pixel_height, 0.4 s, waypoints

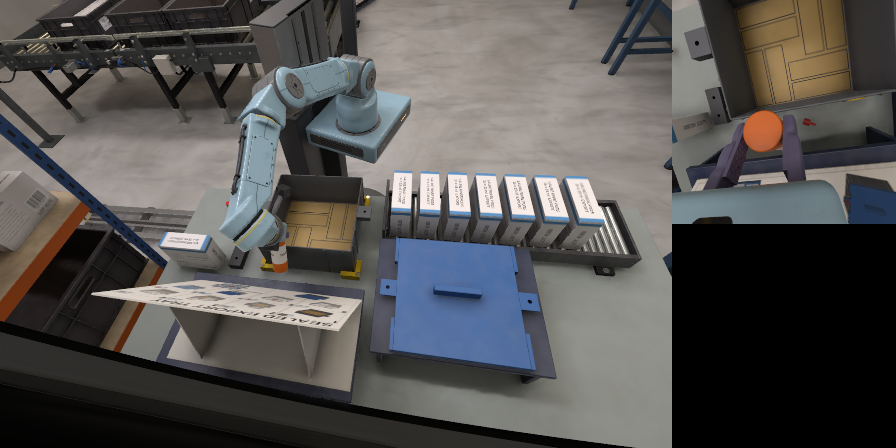R -202 613 428, 7 88 47, 99 1 -16, 37. Base. Camera 813, -9 80 59, 99 12 0

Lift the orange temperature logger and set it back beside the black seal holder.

R274220240502498499463 B500500500
